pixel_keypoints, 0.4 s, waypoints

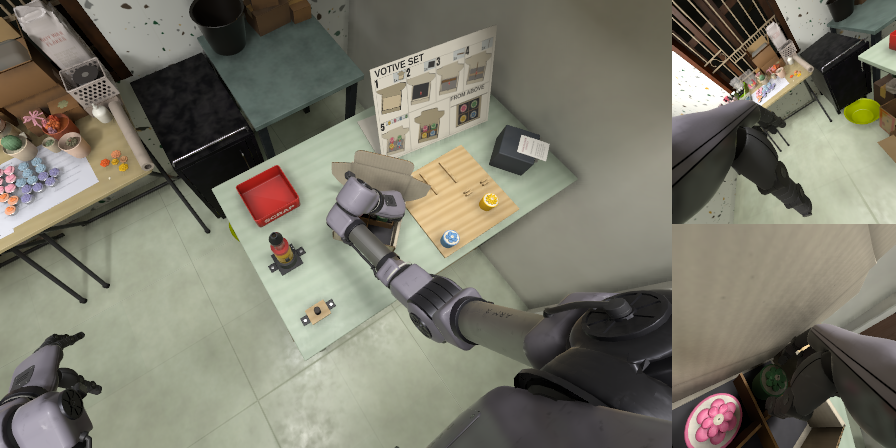R 145 -37 949, 1 36 93, 96 -26 10, 32, tips 15 14 124, 23 78 125, 5 44 73, -11 40 66, -27 38 59. L -505 280 643, 0 36 93, 60 74 -29, 96, tips 15 12 123, 26 -105 124, 5 -106 125, -16 -106 122, -40 -102 103. Base. Camera 930, 0 -36 -93

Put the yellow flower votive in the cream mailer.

R558450423539482433561476432t500495500i501506500m500500501r500500500l500500500 L197711501
